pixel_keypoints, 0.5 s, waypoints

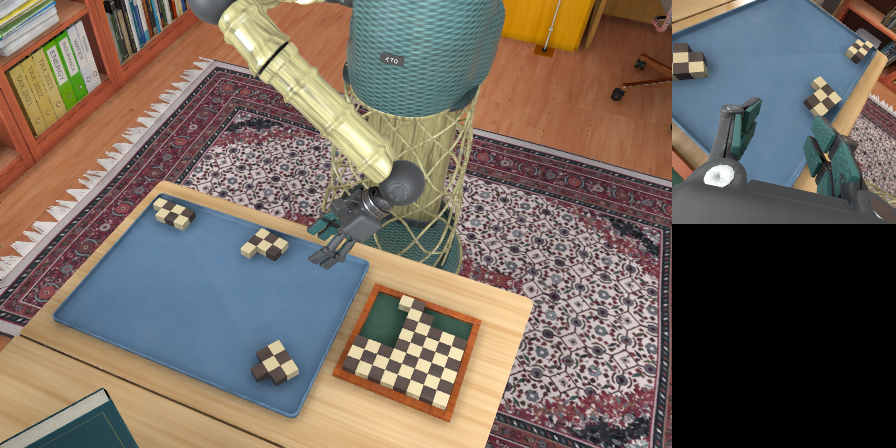R -31 45 1244, -67 53 52, -7 -74 67, 67. Camera 1057, 2 -67 -74

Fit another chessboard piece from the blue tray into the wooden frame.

R461474519422515547444477539
